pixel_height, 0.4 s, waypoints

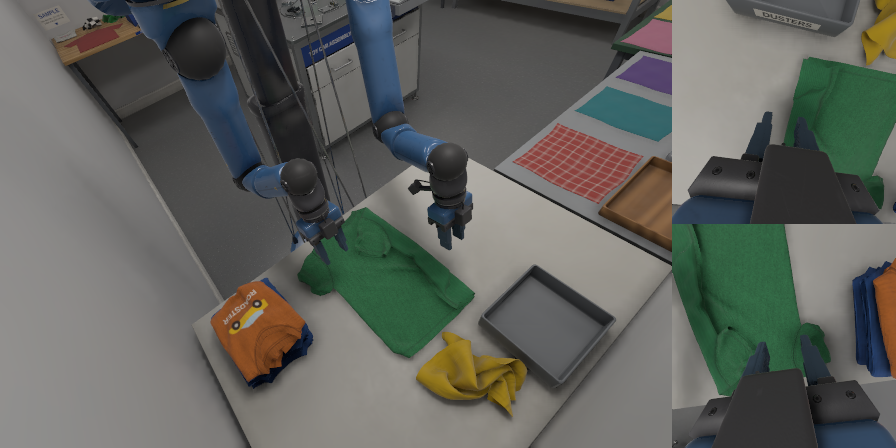R -113 664 437, 16 96 -22, -79 0 -62, 46. L 175 684 459, 12 98 -17, -79 -1 -61, 34. Base. Camera 796, -13 78 61, 99 16 0

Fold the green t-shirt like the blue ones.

R331252131500500498500 L450239112501500499500 B500417500
